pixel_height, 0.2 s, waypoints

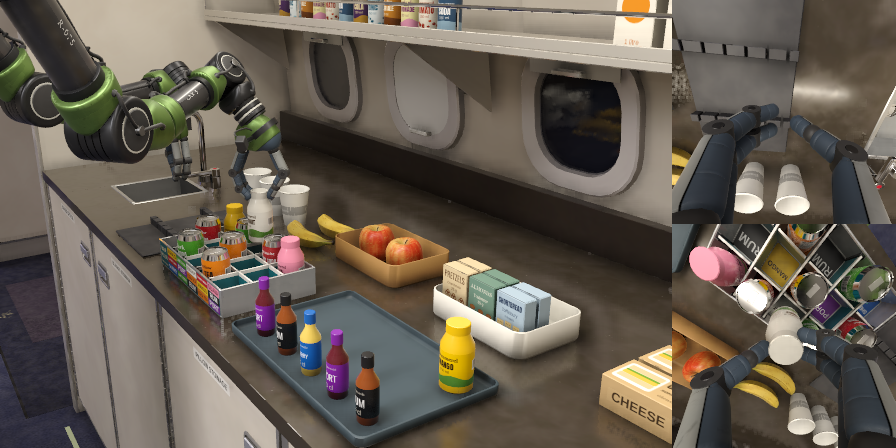R -156 410 1395, -1 100 -1, -97 -1 23, 27, tips 0 -22 144, 12 22 146, -12 23 146. L -388 452 1712, 0 100 0, -52 0 85, 12, tips 0 15 145, 12 -14 147, -12 -14 146. Base. Camera 579, 0 32 95, 100 1 0

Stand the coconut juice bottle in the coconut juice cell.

R260215120500500500485t500514496i500488497m500488496 L177172127500500500501t500500500i500500500m500500500 B500500500
